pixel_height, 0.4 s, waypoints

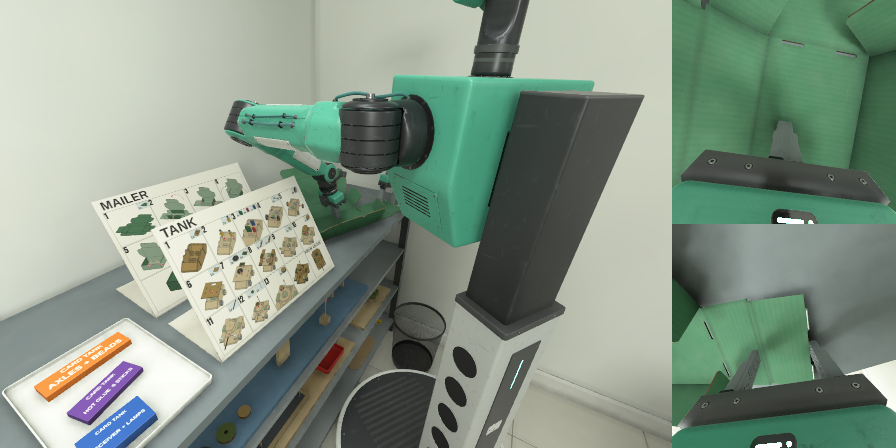R 238 520 1265, -14 98 -11, 77 18 62, 72. L 19 529 1133, 26 94 23, 63 1 -78, 0. Base. Camera 547, 1 45 89, 100 -3 0

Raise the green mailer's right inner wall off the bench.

R383195058493500507459 L336218001499500500500 B500500500
